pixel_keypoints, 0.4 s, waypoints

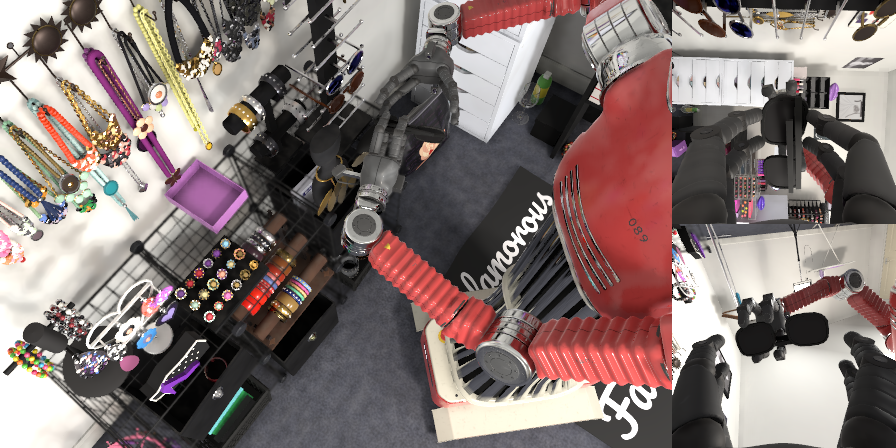R 165 -231 1131, -31 86 -40, 92 18 -34, 126, tips 18 -74 146, 18 75 145, -18 75 145, -18 -76 145. L 116 -190 1122, 30 -87 39, -6 -42 -90, 46, tips 18 31 146, 18 -31 146, -18 -31 146, -18 31 146. Camera 2089, -6 -42 -91

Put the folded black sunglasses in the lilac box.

R600266502555331511613327488t500509501i500484501m500483501r500516501 L541432500557346506556368494t500489497i500517496m500517496r500483496
